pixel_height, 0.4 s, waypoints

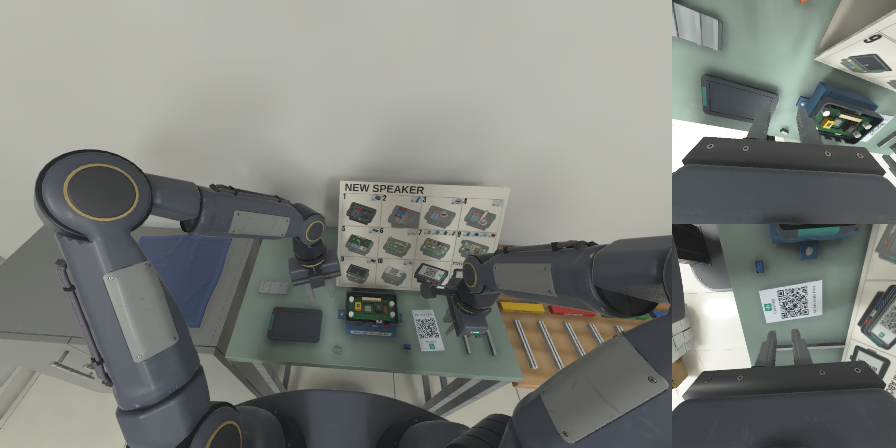R 265 624 256, 0 100 0, 3 0 100, 21. L -36 614 331, 12 98 -16, 98 -9 19, 37. Base. Camera 695, 0 73 68, 100 0 0

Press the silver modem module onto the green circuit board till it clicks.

R449324071 L310265060472458496500 B500500500
